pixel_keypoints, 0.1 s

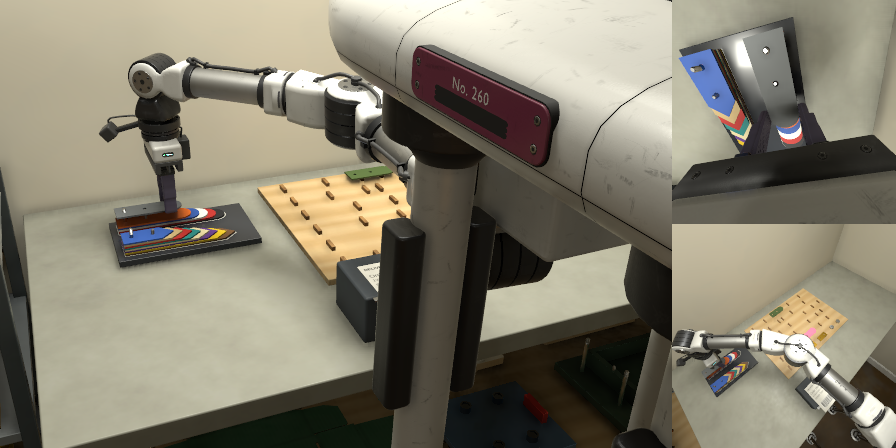R -297 -42 1318, 0 89 45, -38 -42 83, 39. Base. Camera 620, 1 -89 -45

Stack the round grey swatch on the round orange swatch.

R325373502336476505330460499
